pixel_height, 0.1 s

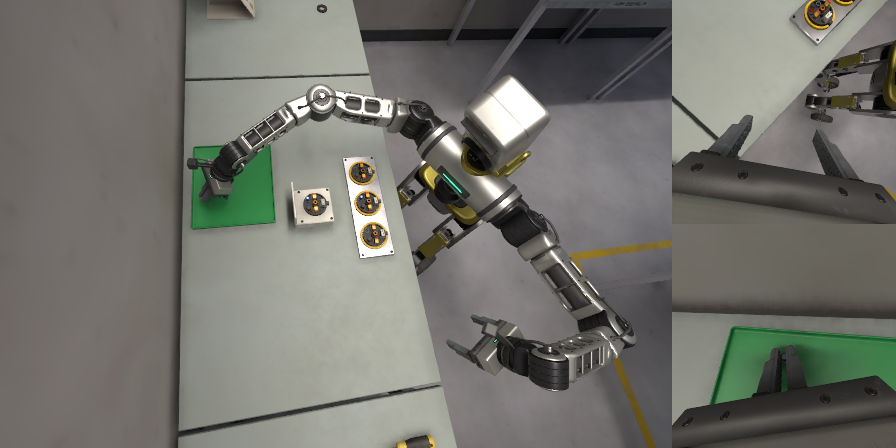R -322 923 418, -57 78 -27, -43 0 90, 8. L 404 776 12, -27 91 32, 77 0 64, 84. Base. Camera 953, 10 93 34, 99 -10 0

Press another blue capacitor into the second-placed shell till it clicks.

R202192056500497500492 B500500500
